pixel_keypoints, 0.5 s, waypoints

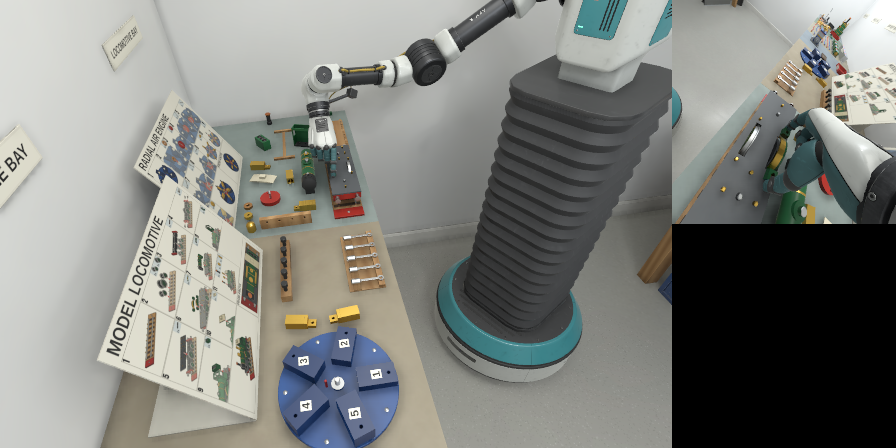R -14 -176 1122, 9 75 66, 12 65 -75, 59, tips 15 -4 124, 15 95 125, 7 45 63, -11 43 56, -22 42 51. Base. Camera 1553, -8 -73 -67

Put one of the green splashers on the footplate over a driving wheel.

R490356503493402497496420508t500519501i501481501m500500500r501499501l500500500 B499500500
